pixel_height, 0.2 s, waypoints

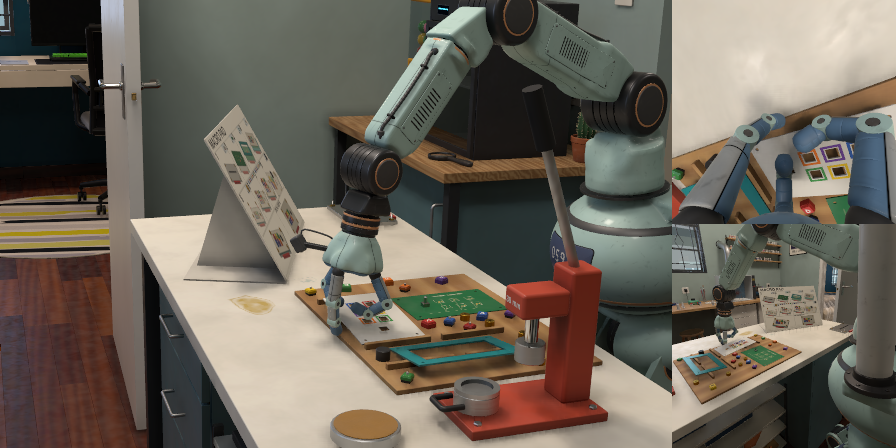R 21 569 1486, -17 98 -12, 53 19 82, 14, tips 0 -7 149, 16 10 108, -17 10 109. Base. Camera 590, 1 26 96, 100 -2 0

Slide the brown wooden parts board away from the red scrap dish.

R352331006504499494501t500516492i500500500m500500500 B500500500
